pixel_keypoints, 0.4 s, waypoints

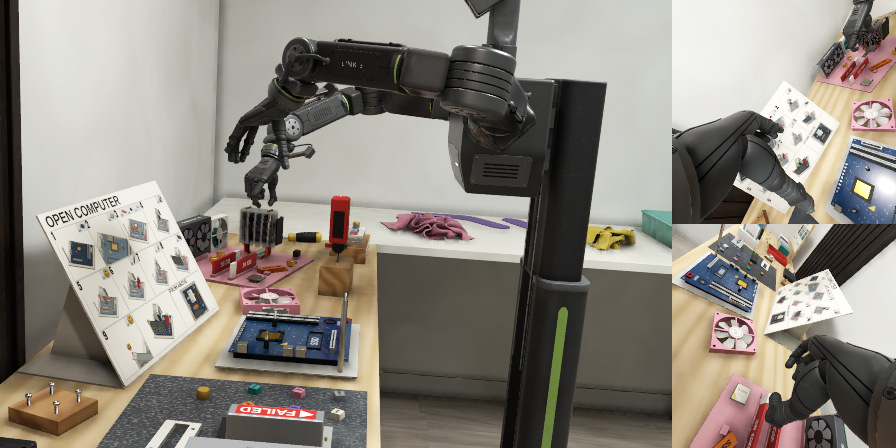R -170 -40 1769, -6 98 20, -48 15 -87, 23, tips 14 15 94, 14 63 93, 5 37 62, -8 34 55, -18 33 49. L -129 -111 1312, -7 98 20, 84 16 -52, 81, tips 13 10 103, 18 -89 104, 3 -90 105, -11 -90 102, -24 -88 86. Base. Camera 513, 6 -98 -20

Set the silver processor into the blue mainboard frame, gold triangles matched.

R423480506425550509416557504t499495498i499505499m500500501r500500501l500500501 L429301500 B500500500
